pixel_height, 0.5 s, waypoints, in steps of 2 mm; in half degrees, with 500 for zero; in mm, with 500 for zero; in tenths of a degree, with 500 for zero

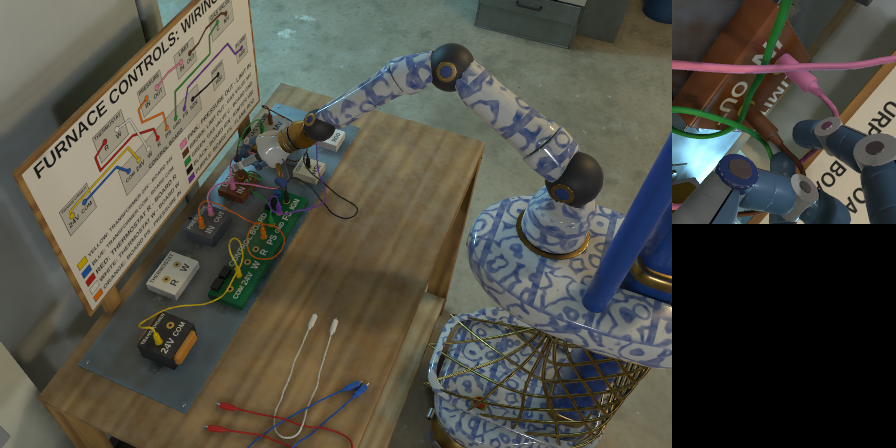R -229 1162 1142, -79 61 9, -60 -79 8, 24, tips 0 29 102, 13 8 146, -14 7 146. Base. Camera 2071, 1 77 63, 100 -1 0

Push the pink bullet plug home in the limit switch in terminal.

R241167449500500500499t500500499i500500500m500500500 B500500500
